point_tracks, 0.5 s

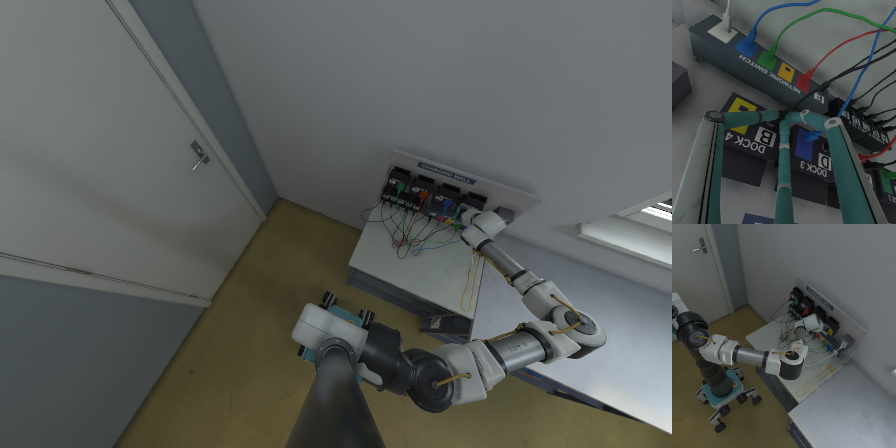R 595 -51 1091, 15 -18 97, -94 -34 8, 3, tips 0 -15 195, 2 4 199, -4 3 200. Base. Camera 1943, -1 -42 -91
0: (467.8, 216.2, 0.974)
1: (459.5, 213.4, 1.090)
2: (454.8, 211.8, 1.092)
3: (0.000, -0.015, 0.195)
4: (0.002, 0.004, 0.199)
5: (-0.004, 0.003, 0.200)
base: (0.000, 0.000, 0.000)

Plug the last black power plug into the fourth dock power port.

0: (470.0, 215.5, 0.970)
1: (469.7, 215.5, 1.083)
2: (448.5, 208.3, 1.091)
3: (0.000, 0.025, 0.176)
4: (-0.052, -0.031, 0.153)
5: (0.052, -0.030, 0.153)
